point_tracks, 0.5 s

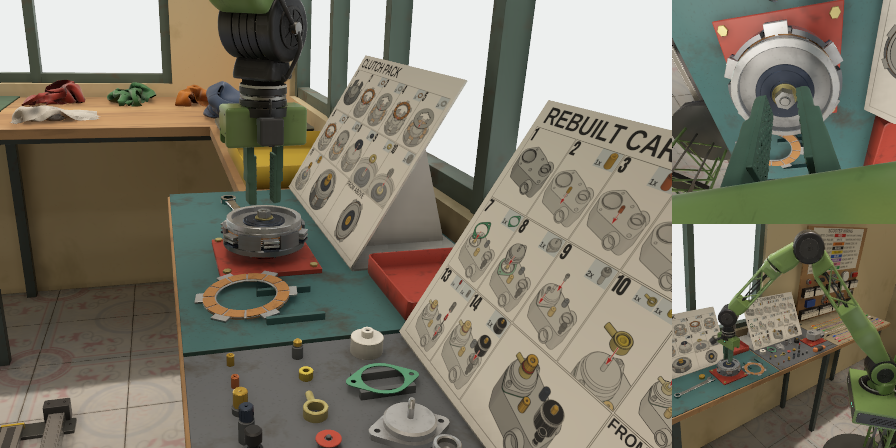R -104 -29 878, -4 94 33, 93 -9 37, 24. Base. Camera 1154, 4 -94 -33
0: (262.2, 118.5, 0.839)
1: (247.3, 203.6, 0.870)
2: (277.0, 201.2, 0.887)
base: (0.000, 0.000, 0.000)

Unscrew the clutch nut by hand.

0: (263.2, 133.1, 0.840)
1: (248.2, 217.6, 0.872)
2: (277.8, 214.9, 0.888)
